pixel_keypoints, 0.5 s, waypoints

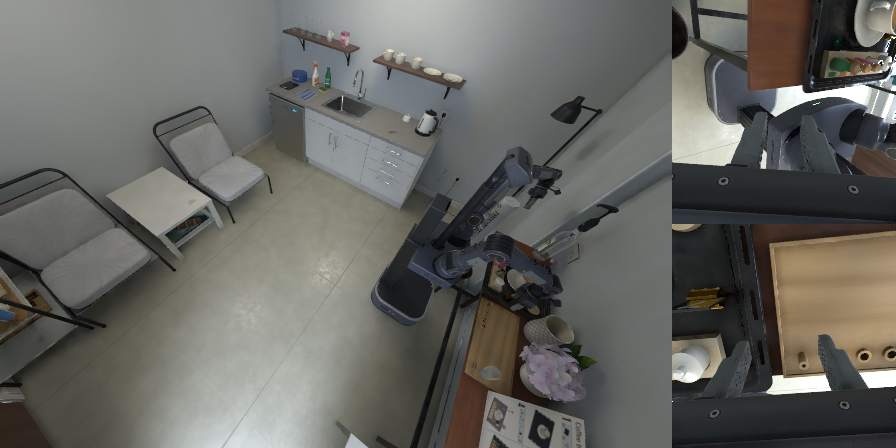R 903 396 1132, -6 62 78, -54 64 -55, 62. L 1217 -109 1426, -39 86 34, -39 18 -90, 31. Base. Camera 2167, 9 -60 -79

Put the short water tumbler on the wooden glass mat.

R678644410663645417660668413 L702448500690474500687472500 B500500500
